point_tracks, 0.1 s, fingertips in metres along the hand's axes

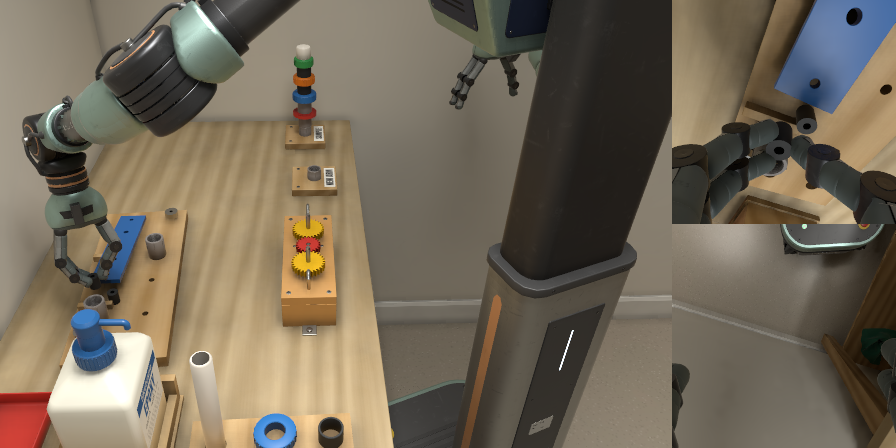R 328 -283 1347, -1 81 59, -92 23 -32, 126, tips 0 -75 146, 12 74 147, -12 74 147. L -398 81 1009, 10 92 38, 89 -25 37, 7, tips 0 12 145, 12 -12 146, -12 -13 146. Base. Camera 751, 1 -81 -59
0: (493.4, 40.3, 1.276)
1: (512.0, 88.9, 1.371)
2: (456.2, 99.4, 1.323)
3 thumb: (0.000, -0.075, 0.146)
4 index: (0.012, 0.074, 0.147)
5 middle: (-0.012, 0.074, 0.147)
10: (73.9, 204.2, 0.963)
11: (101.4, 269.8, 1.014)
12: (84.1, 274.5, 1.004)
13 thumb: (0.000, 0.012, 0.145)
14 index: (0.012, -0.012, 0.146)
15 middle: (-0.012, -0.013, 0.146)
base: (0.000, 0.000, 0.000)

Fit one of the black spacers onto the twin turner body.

0: (493.5, 40.3, 1.276)
1: (512.2, 88.9, 1.371)
2: (456.3, 99.4, 1.323)
10: (105.8, 200.4, 0.959)
11: (129.4, 267.2, 1.008)
12: (116.9, 270.5, 1.001)
13 thumb: (0.000, 0.005, 0.143)
14 index: (0.012, -0.007, 0.144)
15 middle: (-0.012, -0.007, 0.144)
